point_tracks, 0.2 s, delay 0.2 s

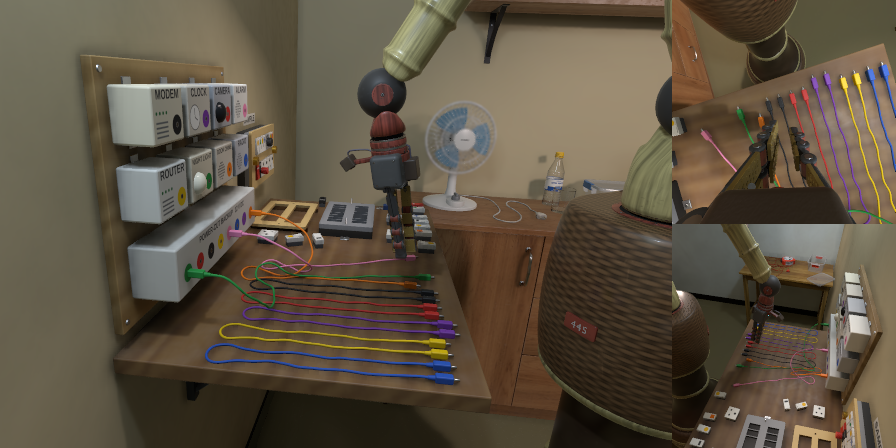R 124 40 835, 17 94 31, -35 35 -87, 18. Base. Camera 405, 4 -95 -31
0: (392.7, 182.6, 0.798)
1: (403.1, 240.4, 0.852)
2: (398.7, 248.3, 0.819)
base: (0.000, 0.000, 0.000)

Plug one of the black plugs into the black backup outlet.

0: (417.3, 211.9, 0.800)
1: (422.9, 265.8, 0.861)
2: (424.3, 275.4, 0.827)
